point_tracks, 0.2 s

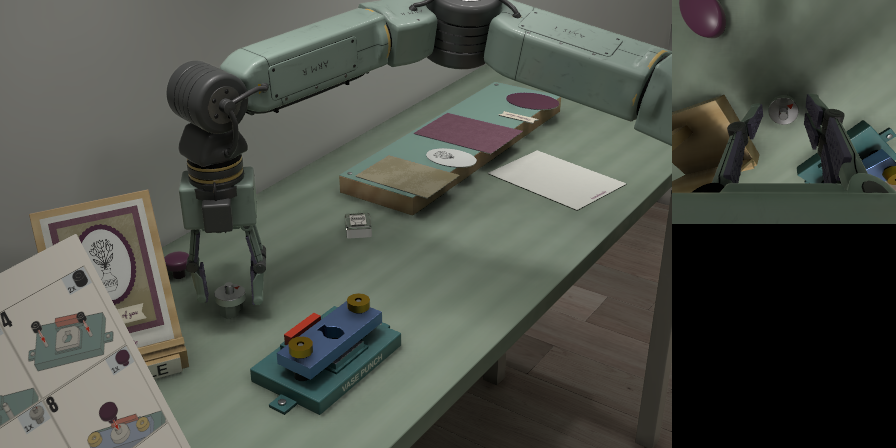R -131 75 1157, 4 87 48, 100 -7 3, 55. Base. Camera 660, -4 -87 -48
0: (218.1, 197.2, 1.099)
1: (197.8, 286.3, 1.156)
2: (258.8, 282.1, 1.158)
base: (0.000, 0.000, 0.000)

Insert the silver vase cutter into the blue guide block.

0: (218.3, 198.6, 1.100)
1: (198.0, 287.7, 1.156)
2: (258.9, 283.2, 1.159)
